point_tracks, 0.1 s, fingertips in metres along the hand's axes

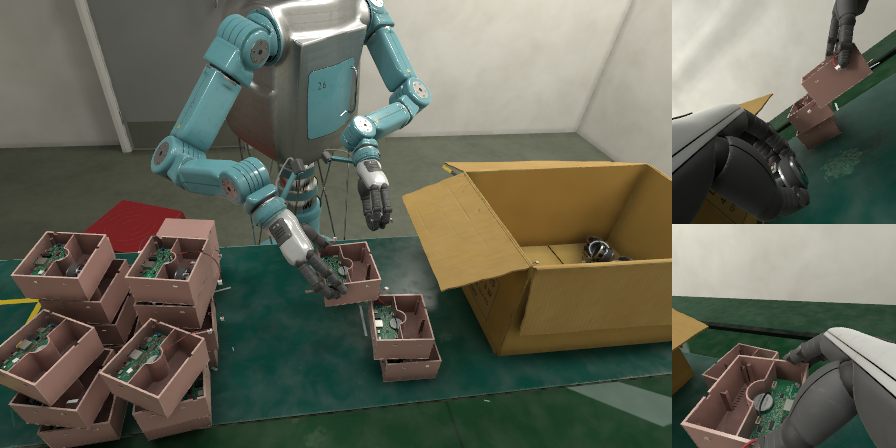R -4 78 736, 68 52 52, 14 61 -78, 96, tips 14 -10 123, 23 105 124, 4 101 126. L 85 -8 921, 5 98 19, -35 -16 92, 30, tips 15 -23 124, 22 -69 126, 4 -67 125. Camera 671, 3 -79 -62
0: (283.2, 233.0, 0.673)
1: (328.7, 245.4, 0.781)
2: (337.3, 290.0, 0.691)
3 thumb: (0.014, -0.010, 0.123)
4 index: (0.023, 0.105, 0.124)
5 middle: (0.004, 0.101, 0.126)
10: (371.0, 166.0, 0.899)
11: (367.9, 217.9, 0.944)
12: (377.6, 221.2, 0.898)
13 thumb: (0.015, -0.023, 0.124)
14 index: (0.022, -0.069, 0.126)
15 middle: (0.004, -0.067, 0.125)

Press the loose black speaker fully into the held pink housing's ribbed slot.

0: (286.6, 227.5, 0.717)
1: (327.7, 240.8, 0.823)
2: (337.8, 276.3, 0.745)
3 thumb: (0.014, 0.006, 0.125)
4 index: (0.020, 0.086, 0.129)
5 middle: (0.005, 0.086, 0.126)
10: (371.1, 157.5, 0.895)
11: (369.6, 211.5, 0.923)
12: (376.0, 212.4, 0.891)
13 thumb: (0.021, -0.058, 0.111)
14 index: (0.020, -0.043, 0.117)
15 middle: (0.004, -0.059, 0.121)
